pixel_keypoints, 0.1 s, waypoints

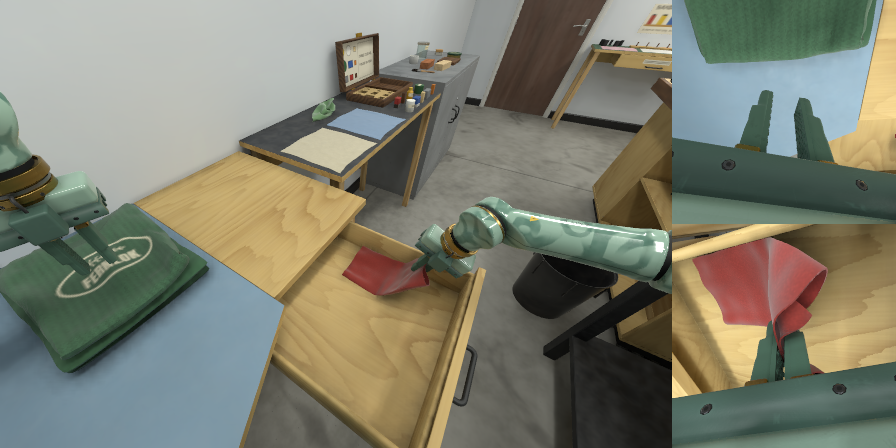R 201 107 603, -33 52 79, 77 63 -10, 4. L -356 53 365, 1 73 68, 77 -44 46, 22. Base. Head -3 43. Camera 1300, 0 -73 -68

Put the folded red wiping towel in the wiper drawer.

R615538511580567508585574509 L190454502277541502242563502 B500500500 E499500
